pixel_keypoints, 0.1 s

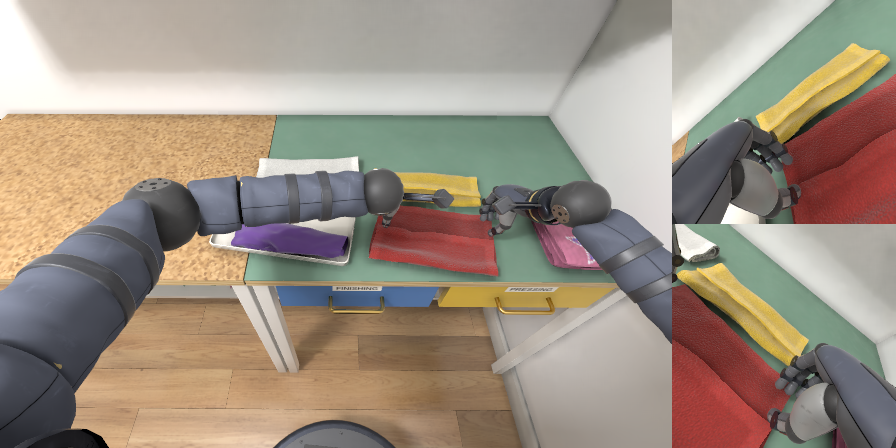R 335 -1 707, -7 58 81, -5 -81 58, 24, tips 15 27 124, 21 66 125, 4 67 125, -12 67 121, -28 69 109. L 113 -19 722, 7 58 81, -16 81 -57, 24, tips 15 -27 125, 21 -67 125, 4 -66 125, -12 -67 121, -28 -69 109. Base. Head 5 52. Camera 1402, 0 -62 -79

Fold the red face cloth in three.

R676444520654514509648495507t500500500i500500500 L553426530547497516549476519t500500499i499499500r500500500 B500500500
